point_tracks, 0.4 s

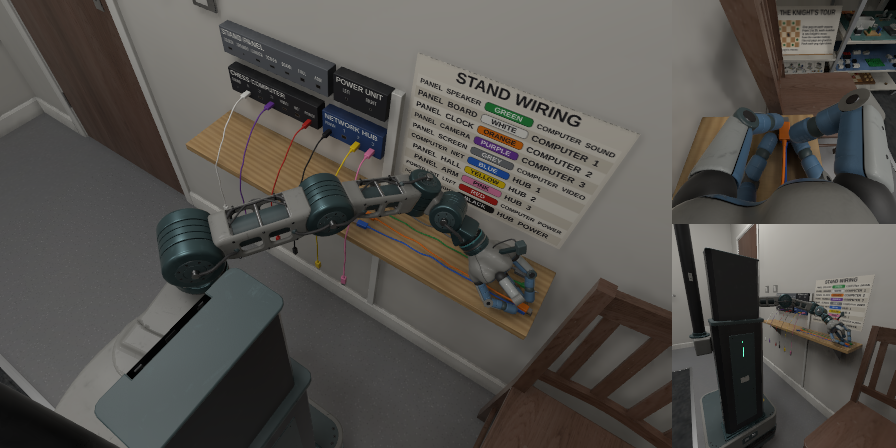R 409 167 987, 66 74 16, -75 61 26, 21, tips 0 -14 157, 21 0 125, 0 27 158, -27 0 158. Base. Camera 1693, 0 -61 -80
0: (487.8, 259.3, 0.968)
1: (528.8, 293.5, 0.982)
2: (512.7, 304.1, 0.992)
3: (0.000, -0.014, 0.157)
4: (0.021, 0.000, 0.125)
5: (0.000, 0.027, 0.158)
6: (-0.027, 0.000, 0.158)
base: (0.000, 0.000, 0.000)

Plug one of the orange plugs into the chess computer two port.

0: (485.4, 257.5, 0.970)
1: (523.8, 292.4, 0.989)
2: (507.5, 302.2, 1.000)
5: (0.000, 0.026, 0.158)
